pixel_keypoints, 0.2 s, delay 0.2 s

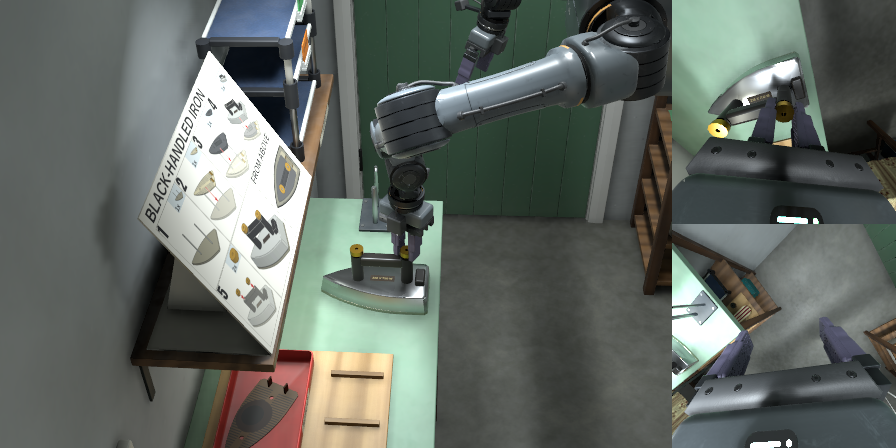R 316 -349 2122, -21 71 67, 55 -47 69, 94. L 140 51 1823, 6 75 66, 81 35 -47, 25. Base. Camera 2178, -6 -75 -66

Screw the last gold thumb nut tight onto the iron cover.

R651207500 L569469500577549495562526504 B500500500
